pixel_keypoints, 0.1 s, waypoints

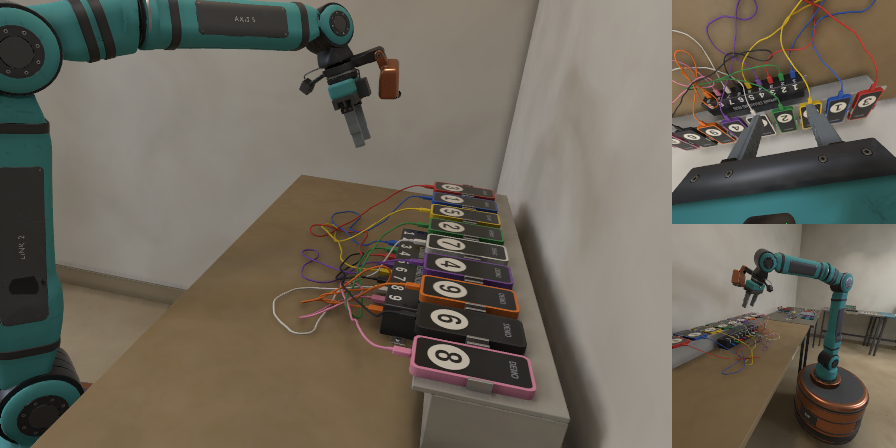R 54 -180 1119, 32 91 27, 20 -35 92, 60. Camera 513, 10 -92 -37

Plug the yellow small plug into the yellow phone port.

done
